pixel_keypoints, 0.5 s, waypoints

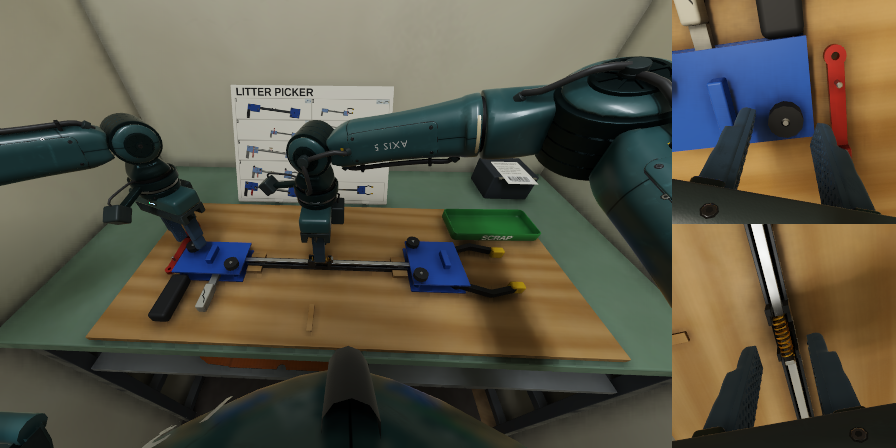R -30 47 490, 0 73 68, 4 -68 73, 35. L -297 29 505, 1 74 68, -92 -26 29, 42. Base. Head 2 43. Camera 440, 0 -73 -68

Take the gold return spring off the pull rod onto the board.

R480472525483554531485530511 L329462530354527514360532539 B500500500
